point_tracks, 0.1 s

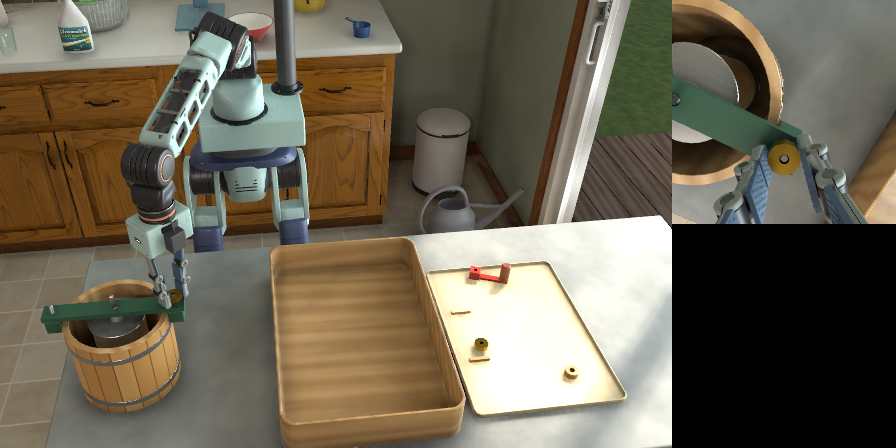R -307 126 1270, -1 79 61, 65 -46 60, 27. Base. Camera 1092, 0 -79 -61
0: (161.9, 240.6, 1.197)
1: (161.3, 296.9, 1.256)
2: (181.5, 283.8, 1.284)
base: (0.000, 0.000, 0.000)

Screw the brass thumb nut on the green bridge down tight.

0: (162.9, 240.2, 1.196)
1: (161.9, 292.6, 1.263)
2: (183.0, 287.3, 1.275)
